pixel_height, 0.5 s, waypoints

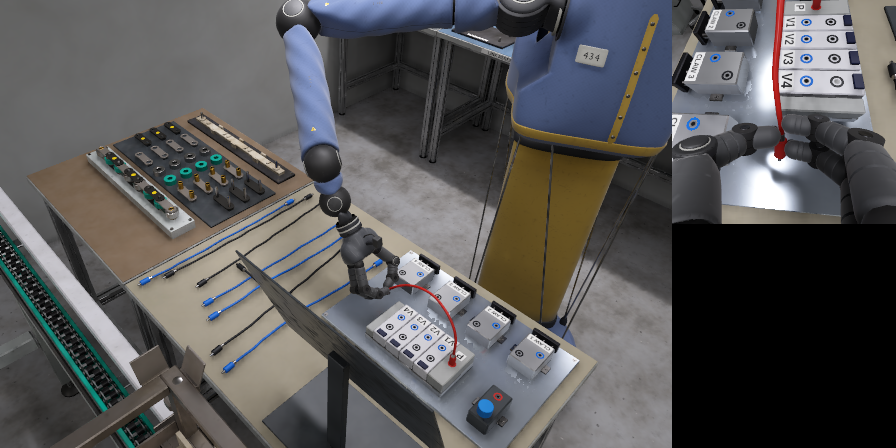R 139 1021 942, 49 78 -39, -71 9 -70, 2, tips 0 -15 159, 15 7 160, -15 12 160. Base. Camera 1087, 1 65 76, 100 -2 0

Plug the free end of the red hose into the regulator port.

R423300151451535474498t500506497i500495498m500495498 B500500500
